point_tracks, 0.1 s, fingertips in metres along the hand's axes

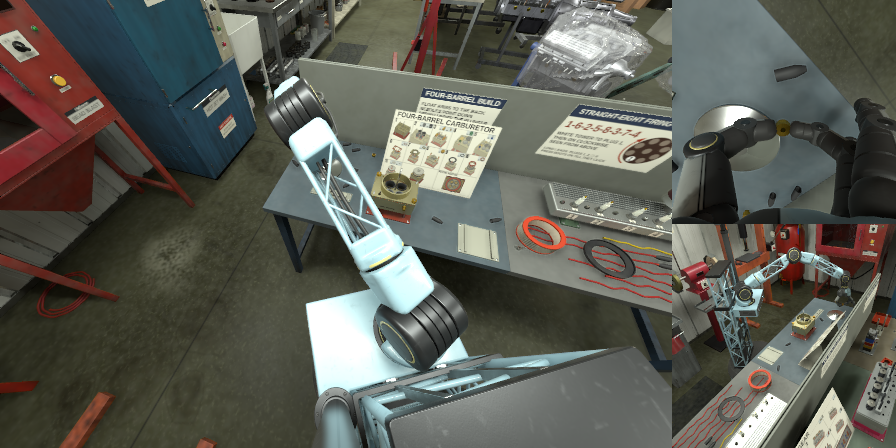R -147 -349 1115, -3 51 86, -38 -80 46, 14, tips 0 -21 157, 30 99 175, 0 16 160, -30 100 174. Base. Camera 1615, 0 -55 -83
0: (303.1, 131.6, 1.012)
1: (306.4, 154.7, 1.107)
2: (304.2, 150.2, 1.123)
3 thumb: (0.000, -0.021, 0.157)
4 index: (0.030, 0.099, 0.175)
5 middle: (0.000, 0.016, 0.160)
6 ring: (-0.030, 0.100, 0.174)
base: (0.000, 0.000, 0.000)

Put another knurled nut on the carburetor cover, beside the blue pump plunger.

0: (309.9, 132.3, 0.973)
1: (312.5, 155.2, 1.072)
2: (311.1, 152.5, 1.081)
3 thumb: (0.000, -0.018, 0.155)
5 middle: (0.000, 0.011, 0.157)
6 ring: (-0.030, 0.100, 0.175)
base: (0.000, 0.000, -0.001)
